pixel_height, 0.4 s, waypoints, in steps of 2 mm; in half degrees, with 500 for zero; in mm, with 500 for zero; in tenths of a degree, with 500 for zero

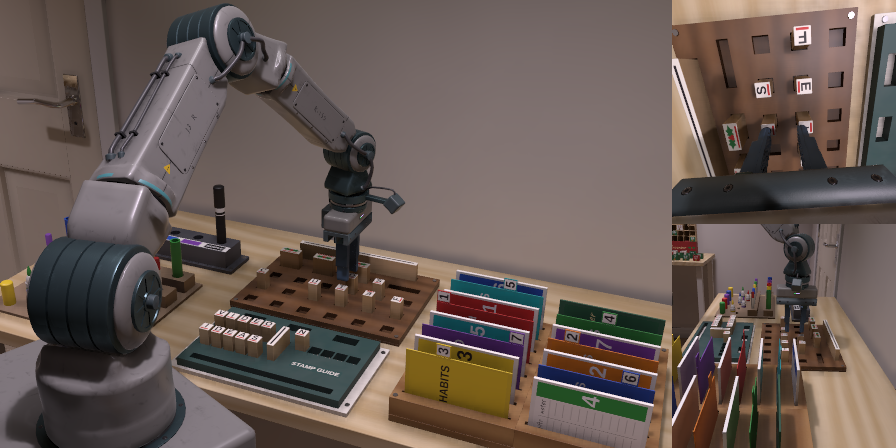R 25 662 1274, 0 100 -1, -40 -1 -92, 31. Base. Camera 1532, 0 41 91, 100 -1 0

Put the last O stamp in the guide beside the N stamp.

R351265433501500500500 B500500500
